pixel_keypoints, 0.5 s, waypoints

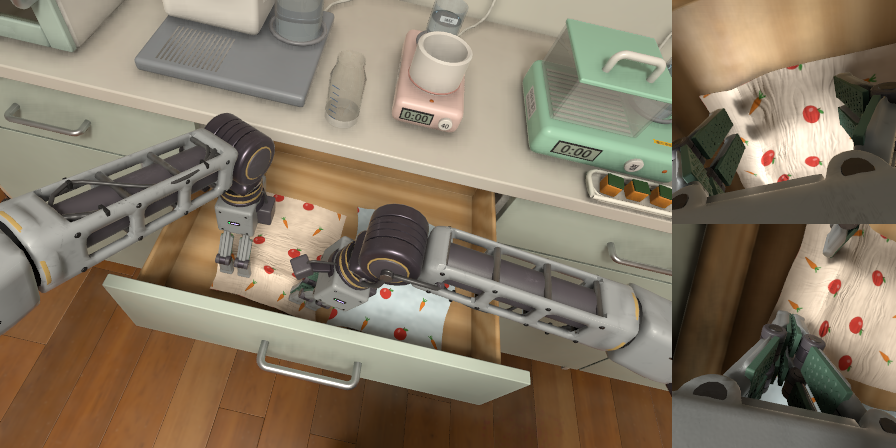R -46 117 661, -50 40 77, 19 -82 55, 0. L -159 35 723, -13 57 81, 17 -79 59, 101. Camera 1354, 13 -54 -83

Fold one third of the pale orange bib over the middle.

R504547500468624480479556531 L382484431406518427390579460
